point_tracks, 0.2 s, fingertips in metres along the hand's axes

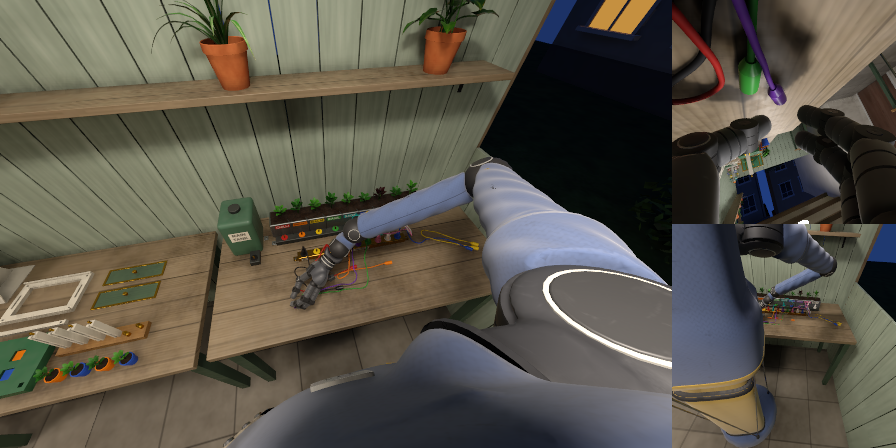R -155 291 871, -64 76 10, 38 42 -83, 26, tips 0 -25 177, 15 23 178, -15 23 178. Base. Camera 1737, 0 -66 -75
0: (314.6, 274.9, 0.859)
1: (293.9, 293.7, 0.890)
2: (296.6, 302.0, 0.852)
3 thumb: (0.000, -0.025, 0.177)
4 index: (0.015, 0.023, 0.178)
5 middle: (-0.015, 0.023, 0.178)
base: (0.000, 0.000, 0.000)

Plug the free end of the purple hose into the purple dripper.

0: (314.8, 277.2, 0.874)
1: (294.6, 296.0, 0.904)
2: (297.5, 304.1, 0.866)
3 thumb: (0.000, -0.026, 0.176)
